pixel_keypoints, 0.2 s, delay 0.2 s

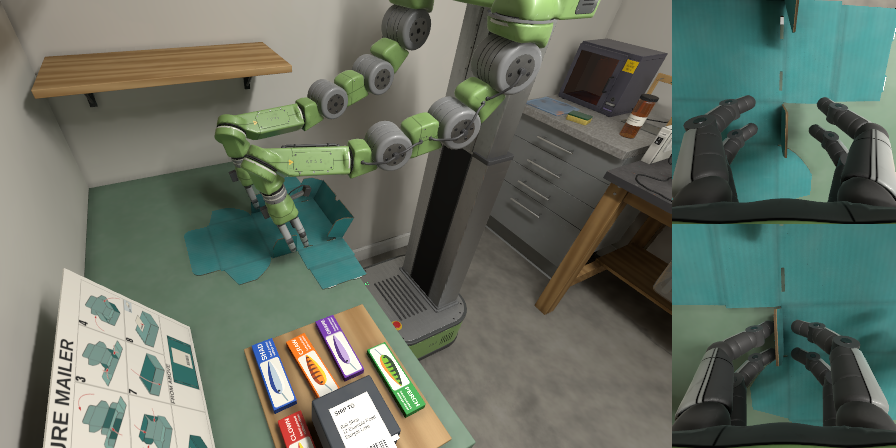R -242 -76 1149, 16 70 70, 43 59 -68, 17, tips 19 -17 147, 18 16 147, -18 16 147, -18 -16 146. L -118 33 999, 20 67 71, 44 59 -68, 68, tips 18 44 146, 18 -40 147, -18 -41 147, -18 40 147. Base. Camera 1550, 4 -77 -64

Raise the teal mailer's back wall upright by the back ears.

R411418500423461497425467503t500503500i500496500m500496500r500504500 L442470499460529502451503495t500497500i500503500m500503500r500498500 B500500500
